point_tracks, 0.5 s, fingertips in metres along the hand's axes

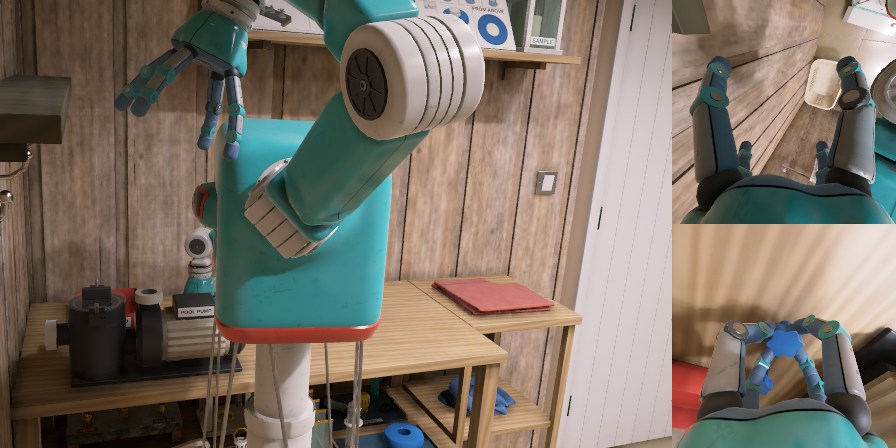R -358 255 1725, -6 97 24, 4 24 -97, 29, tips 0 -20 122, 22 0 123, 0 22 122, -21 0 122. L -175 -108 722, -42 91 0, 24 11 96, 126, tips 0 73 123, 73 0 123, 0 -73 123, -73 0 123. Base. Camera 709, 6 -97 -23
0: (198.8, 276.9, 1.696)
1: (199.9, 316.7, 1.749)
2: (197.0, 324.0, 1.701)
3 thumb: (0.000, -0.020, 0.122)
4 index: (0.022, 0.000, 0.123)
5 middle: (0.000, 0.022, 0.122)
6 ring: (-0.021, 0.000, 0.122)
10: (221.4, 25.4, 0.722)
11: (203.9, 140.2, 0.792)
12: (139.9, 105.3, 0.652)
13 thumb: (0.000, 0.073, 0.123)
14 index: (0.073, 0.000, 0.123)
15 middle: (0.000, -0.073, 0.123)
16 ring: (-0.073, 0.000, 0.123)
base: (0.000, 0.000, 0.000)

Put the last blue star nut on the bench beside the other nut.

0: (198.7, 277.1, 1.696)
1: (200.0, 316.5, 1.752)
2: (196.6, 324.7, 1.698)
3 thumb: (0.000, -0.024, 0.123)
4 index: (0.026, 0.000, 0.123)
5 middle: (0.000, 0.026, 0.122)
6 ring: (-0.025, 0.000, 0.123)
10: (221.6, 25.4, 0.722)
11: (204.1, 140.2, 0.793)
12: (140.0, 105.3, 0.652)
